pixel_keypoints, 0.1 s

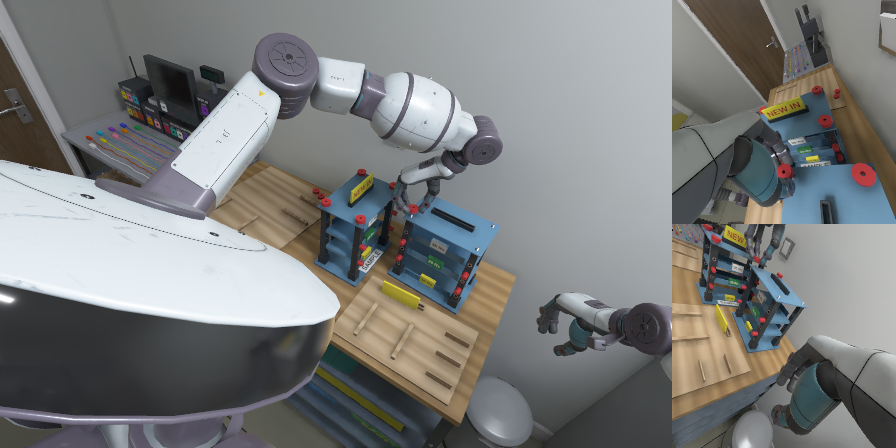R 487 252 792, -5 73 68, -3 -68 73, 31, tips 22 32 153, 33 84 154, 9 83 154. L 212 -50 970, 1 74 67, 98 14 -17, 19, tips 21 -36 153, 34 -76 155, 9 -76 154. Base. Camera 890, 5 -74 -67

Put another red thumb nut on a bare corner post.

R744621500721681503711654497t500500500i500500500m500500500 L577417507580474504571473503t502485496i499507497m499507497 B500500500
